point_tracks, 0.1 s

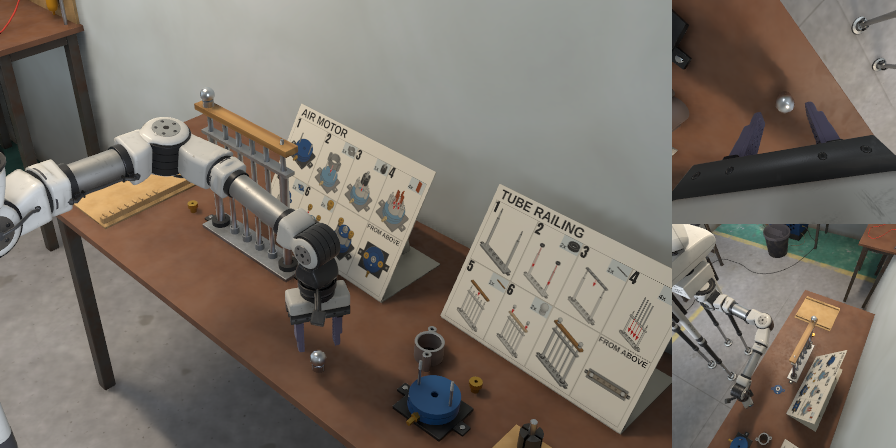R -33 220 1498, 0 81 58, -96 16 -21, 58. Base. Camera 1117, 0 -81 -58
0: (316.5, 291.0, 1.429)
1: (337.6, 335.8, 1.507)
2: (297.5, 343.7, 1.490)
base: (0.000, 0.000, 0.000)

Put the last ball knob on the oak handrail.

0: (316.2, 295.0, 1.434)
1: (337.5, 339.5, 1.512)
2: (297.6, 347.4, 1.496)
